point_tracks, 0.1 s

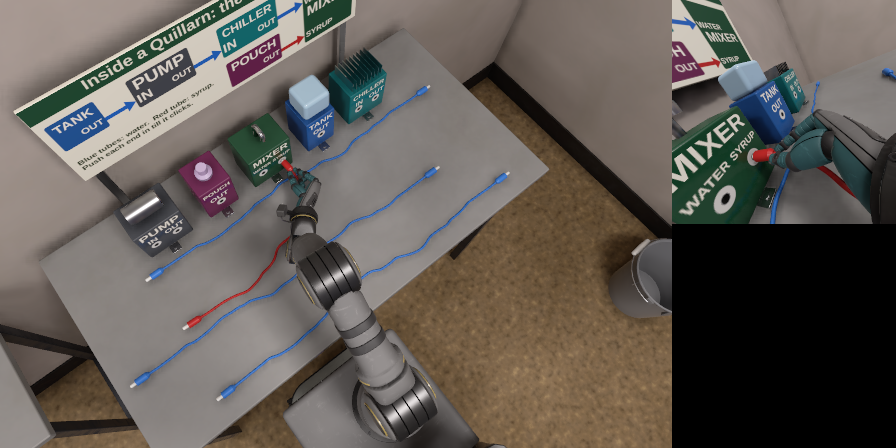R -103 -124 1206, -58 -62 53, 80 -56 23, 0, tips 13 32 105, 13 47 106, 5 37 58. Base. Camera 1139, 2 -35 -94
0: (320.9, 201.5, 1.143)
1: (289.6, 174.5, 1.204)
2: (296.2, 170.1, 1.209)
3: (0.013, 0.032, 0.105)
4: (0.013, 0.047, 0.106)
5: (0.005, 0.037, 0.058)
base: (0.000, 0.000, 0.000)

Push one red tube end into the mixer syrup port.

0: (319.3, 201.6, 1.152)
1: (287.1, 172.6, 1.205)
2: (293.8, 168.1, 1.209)
3: (0.014, 0.042, 0.102)
4: (0.015, 0.035, 0.102)
5: (0.005, 0.036, 0.058)
